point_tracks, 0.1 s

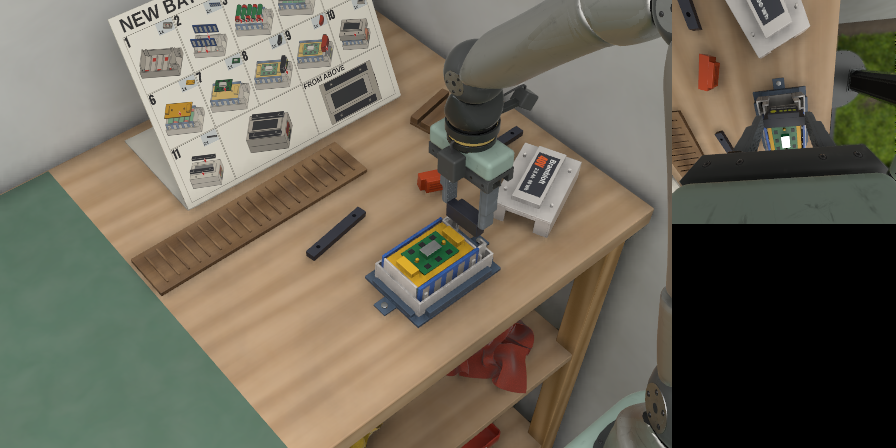R 179 -25 1297, 5 71 70, 62 53 -58, 59. Base. Camera 1065, 0 -66 -75
0: (470.6, 136.8, 1.213)
1: (446.5, 190.2, 1.320)
2: (487.1, 220.1, 1.274)
base: (0.000, 0.000, 0.000)

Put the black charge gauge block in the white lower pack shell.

0: (471.8, 138.9, 1.219)
1: (448.7, 192.3, 1.325)
2: (487.5, 220.4, 1.282)
